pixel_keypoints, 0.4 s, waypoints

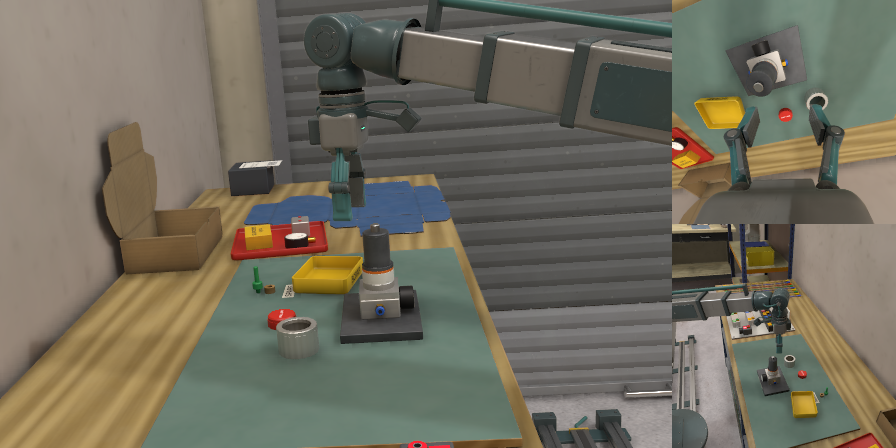R 20 -25 1037, 8 96 26, -28 27 -92, 65. Camera 447, -8 -96 -26

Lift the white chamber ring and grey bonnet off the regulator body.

R532360528556472517517493540
